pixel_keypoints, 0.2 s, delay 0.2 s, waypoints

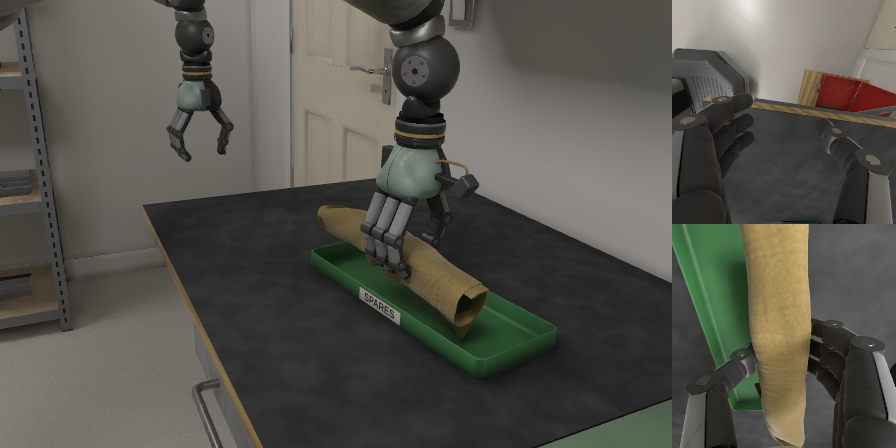R 93 40 773, -4 93 36, -79 19 -58, 40, tips 0 -31 145, 23 28 146, 0 27 147, -23 25 147. L -284 -159 1288, -1 94 35, 87 -17 47, 64, tips 0 42 145, 23 -40 147, 0 -40 147, -23 -40 147. Base. Camera 407, 2 -94 -35

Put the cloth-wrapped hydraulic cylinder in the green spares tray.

R584408493590538488563551498t500531488i500485496m500483495r500483494 L363303500386384501345391499t500500500i500500500m500499500r500500500 B501500500
